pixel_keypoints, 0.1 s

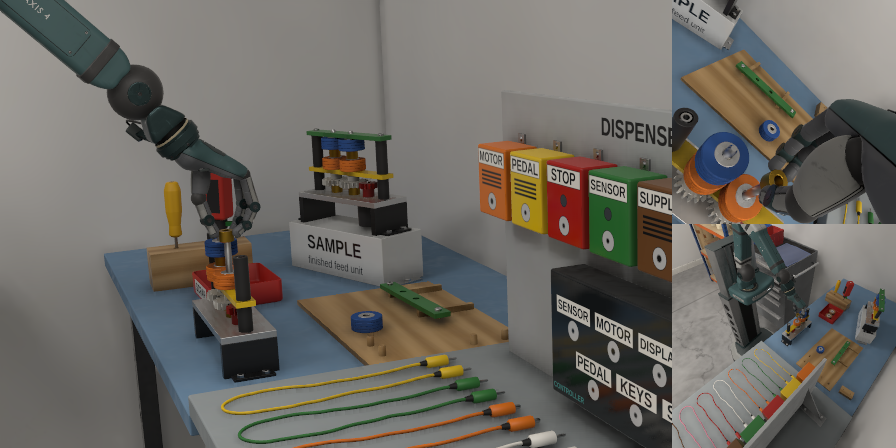R -161 6 1556, 6 98 20, 94 -12 32, 15, tips 15 31 124, 21 60 125, 4 61 125. Base. Camera 1320, -6 -98 -20

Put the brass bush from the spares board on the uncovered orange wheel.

R383406503383528504397525501t500508498i500496499m500496498 B500500500
